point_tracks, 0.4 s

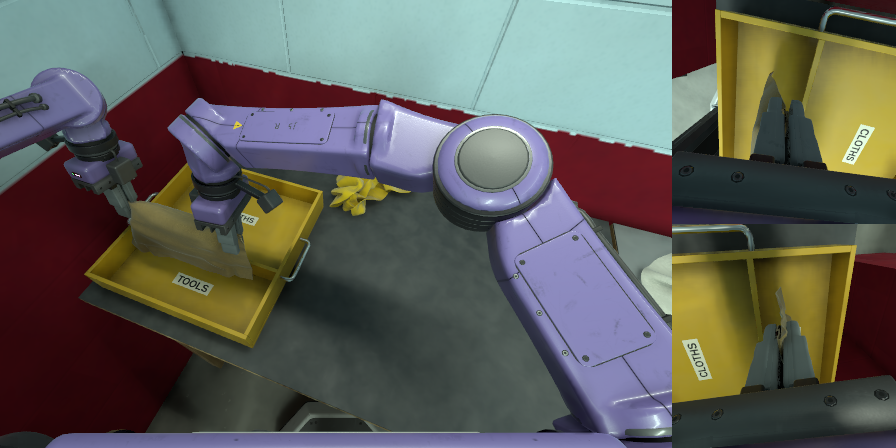R -183 35 553, -8 72 69, -20 67 -72, 8. L -403 -32 602, -7 72 69, 34 -63 69, 8. Base. Head 0 54. Camera 637, 0 -58 -81
0: (219.7, 188.9, 0.470)
1: (235.4, 237.0, 0.563)
2: (228.4, 248.2, 0.543)
10: (98.5, 152.4, 0.520)
11: (132.6, 202.5, 0.612)
12: (121.1, 211.1, 0.593)
base: (0.000, 0.000, 0.000)
head: (0.000, 0.951)

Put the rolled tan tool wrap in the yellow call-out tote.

0: (222.0, 194.1, 0.480)
1: (236.7, 240.9, 0.572)
2: (230.5, 251.2, 0.554)
10: (102.8, 157.9, 0.530)
11: (135.0, 206.9, 0.621)
12: (125.3, 214.3, 0.604)
head: (-0.003, 0.949)
